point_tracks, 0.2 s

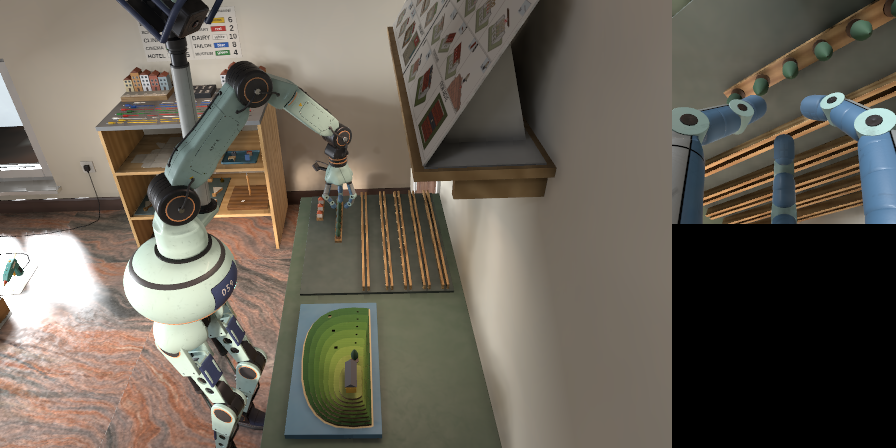R 15 -73 1763, 5 82 57, 88 -30 36, 32, tips 0 -24 147, 20 12 147, -21 12 147. Base. Camera 1909, -6 -82 -57
0: (337.7, 170.3, 1.695)
1: (332.7, 203.6, 1.754)
2: (346.0, 199.2, 1.772)
3: (0.000, -0.024, 0.147)
4: (0.020, 0.012, 0.147)
5: (-0.021, 0.012, 0.147)
base: (0.000, 0.000, 0.000)

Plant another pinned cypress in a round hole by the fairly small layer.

0: (336.8, 165.9, 1.744)
1: (332.2, 198.5, 1.803)
2: (345.2, 194.0, 1.822)
3: (0.000, -0.025, 0.146)
4: (0.020, 0.011, 0.146)
5: (-0.020, 0.012, 0.146)
